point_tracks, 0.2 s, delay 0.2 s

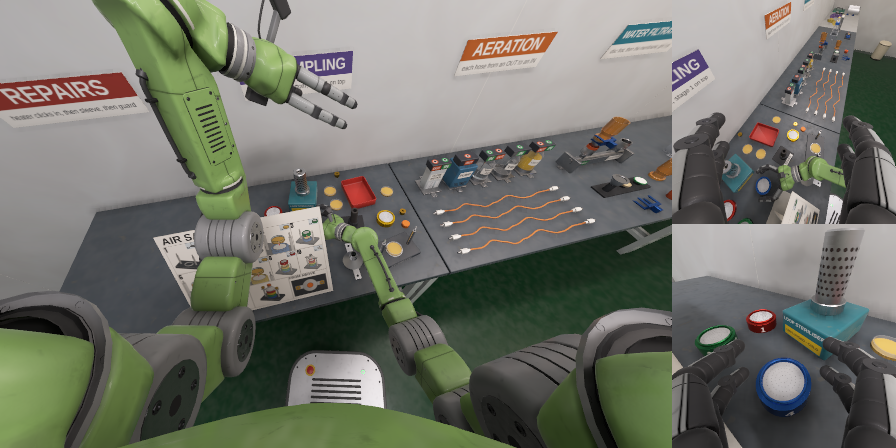R -95 -18 847, -73 -27 63, 62 -64 45, 86, tips 18 -51 146, 18 51 146, -18 51 146, -18 -51 147. L -29 -242 426, 65 -8 75, 60 65 -46, 126, tips 18 74 147, 18 -74 147, -18 -74 147, -18 74 147. Base. Camera 740, 0 -57 -82
0: (332.9, 227.3, 0.772)
1: (300.2, 227.4, 0.823)
2: (319.2, 209.7, 0.871)
3: (0.018, -0.051, 0.146)
4: (0.018, 0.051, 0.146)
5: (-0.018, 0.051, 0.146)
6: (-0.018, -0.051, 0.147)
10: (263.2, 67.7, 0.336)
11: (343.6, 112.0, 0.392)
12: (299.3, 81.8, 0.459)
13: (0.018, 0.074, 0.147)
14: (0.018, -0.074, 0.147)
15: (-0.018, -0.074, 0.147)
16: (-0.018, 0.074, 0.147)
base: (0.000, 0.000, 0.000)

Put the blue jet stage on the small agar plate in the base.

0: (332.4, 231.1, 0.788)
1: (302.1, 229.1, 0.843)
2: (317.6, 214.6, 0.882)
3: (0.018, -0.040, 0.146)
4: (0.018, 0.040, 0.146)
5: (-0.018, 0.040, 0.146)
6: (-0.018, -0.041, 0.147)
10: (263.1, 67.7, 0.336)
11: (343.6, 112.0, 0.392)
12: (299.2, 81.8, 0.459)
